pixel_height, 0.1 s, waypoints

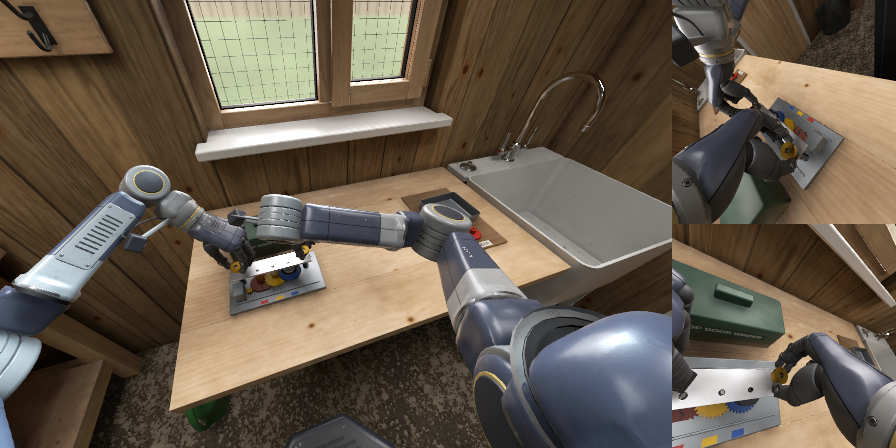R -81 457 387, 0 100 0, 19 0 98, 21, tips 14 27 125, 25 64 126, 7 63 126, -10 40 66, -21 39 60. L -238 456 336, 0 100 0, -100 0 6, 21, tips 15 -28 125, 24 -65 126, 7 -63 126, -9 -40 66, -21 -39 59. Base. Head -18 43. Camera 543, 0 69 72, 100 0 0

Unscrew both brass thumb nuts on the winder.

R303248086500500499483t503520493i498493497m499494496r500500497l500500497 L235264087499498500483t502479492i498509496m499506496r500500497l501500497 B500500500 E501500
